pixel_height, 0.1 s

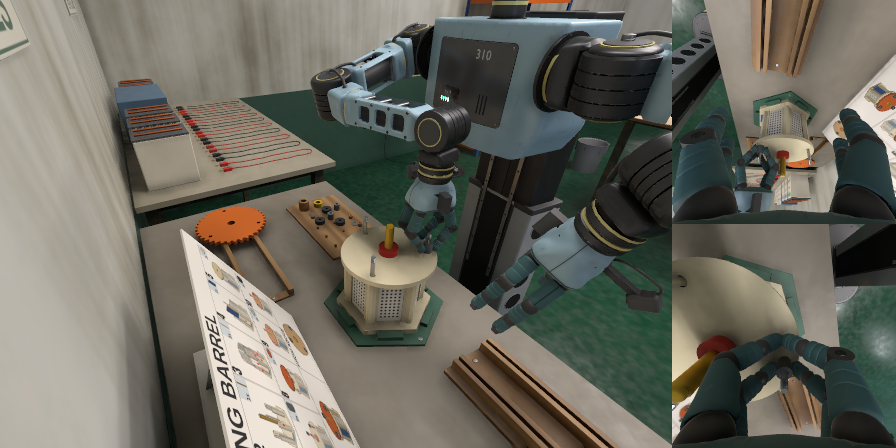R 168 386 541, 0 100 1, 96 0 27, 0, tips 19 -8 128, 19 5 127, -19 14 130, -19 -14 130. L 245 332 347, -28 91 32, -76 0 -65, 112, tips 19 66 131, 19 -66 131, -19 -66 131, -19 66 131. Base. Camera 538, 0 54 84, 100 1 0

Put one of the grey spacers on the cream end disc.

R423239152500500500500t500497501i500504502m500493497r500506498 L514288206t500500500i500501499m500500500r500499500 B500500500
